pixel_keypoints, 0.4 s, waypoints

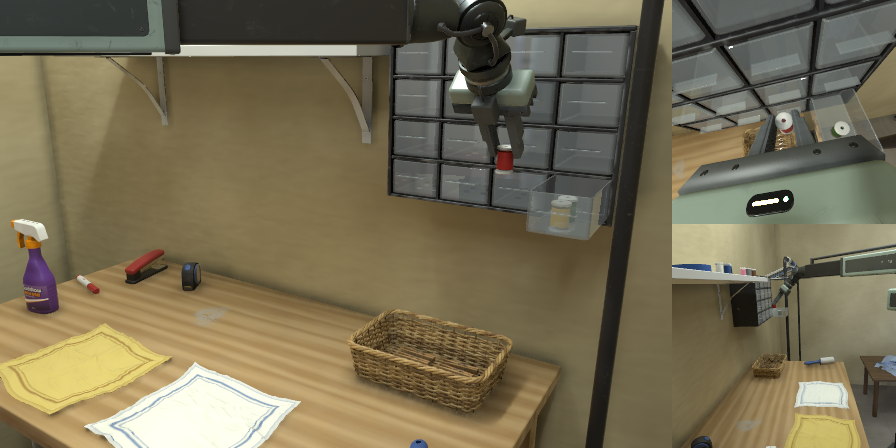R 268 -121 945, 37 57 74, 84 14 -53, 27. Camera 1363, 0 -96 -27

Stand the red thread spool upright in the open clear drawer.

R731304451724388454753391456
